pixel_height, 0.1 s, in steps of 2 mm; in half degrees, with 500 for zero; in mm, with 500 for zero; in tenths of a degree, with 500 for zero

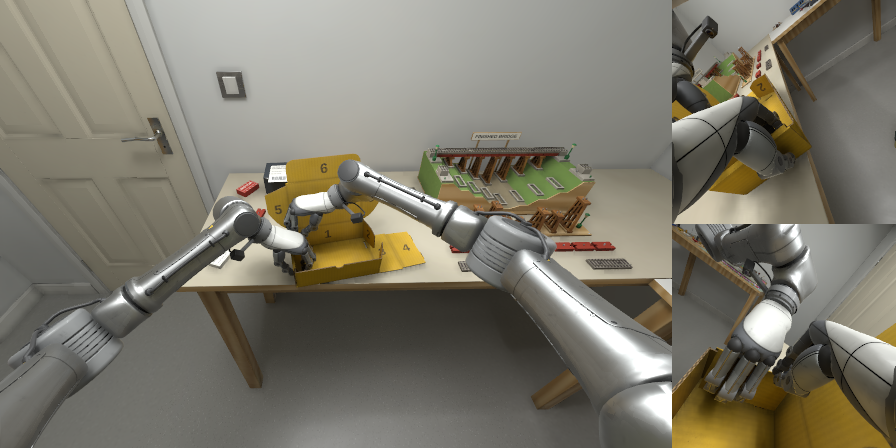R -108 532 556, -37 93 -4, -93 -37 -1, 0, tips 17 42 134, 25 52 135, 7 53 135, -11 55 131. L -106 596 485, 6 100 1, -99 6 -15, 18, tips 16 -37 133, 25 -71 134, 7 -71 135, -12 -69 131. Base. Camera 1479, 0 66 75, 100 0 0

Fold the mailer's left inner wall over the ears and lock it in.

R294235472499500500500t500502499i501501500m500500500r500500500 L295270441500496501484t501479492i499514496m500508497r500505498 B500500500
